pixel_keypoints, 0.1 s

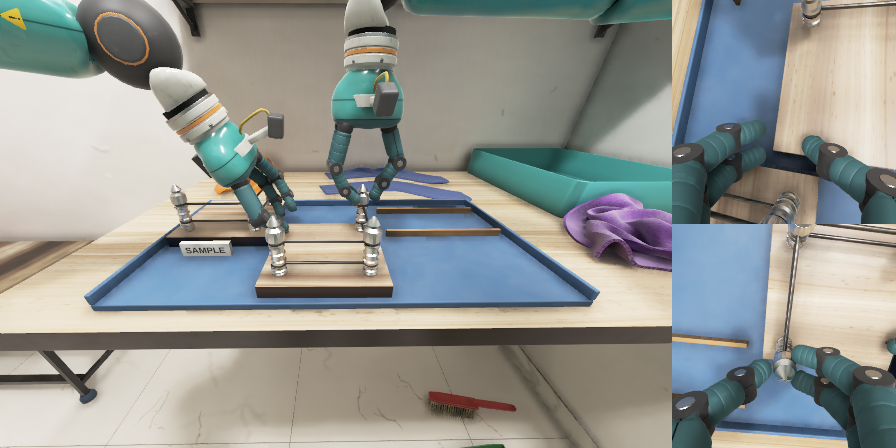R 40 -48 331, 0 89 46, -99 8 -14, 15, tips 0 -19 145, 12 14 147, -12 13 146. L -85 -14 356, 43 65 63, 9 67 -74, 28, tips 0 23 145, 12 -22 147, -12 -22 147. Base. Head -1 28. Camera 203, 0 -89 -46

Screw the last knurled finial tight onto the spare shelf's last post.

R531311503536445531514454473t500496500i500507500m500509500 L390393505444506499447474508t500504502i500500500m500499500 B500500500 E500499
